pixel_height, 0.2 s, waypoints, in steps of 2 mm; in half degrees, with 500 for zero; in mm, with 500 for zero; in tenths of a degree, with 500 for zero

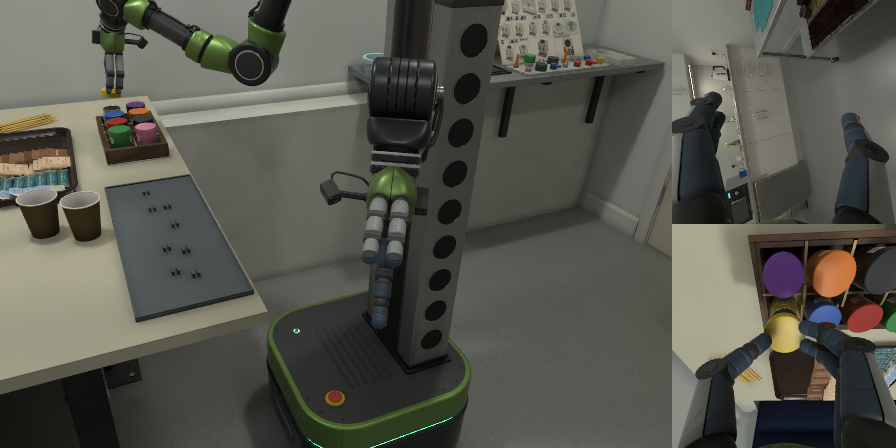R -569 424 1444, -15 99 -6, 48 2 -88, 30, tips 0 -22 144, 12 24 146, -12 25 147. L 57 353 487, -14 45 -88, 7 89 45, 126, tips 0 75 145, 12 -74 147, -12 -74 147. Base. Camera 1306, 1 50 87, 100 -3 0

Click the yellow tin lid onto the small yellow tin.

R111086438501501500485t500525489i500480492m500479493 L380286476500500500500 B500500500
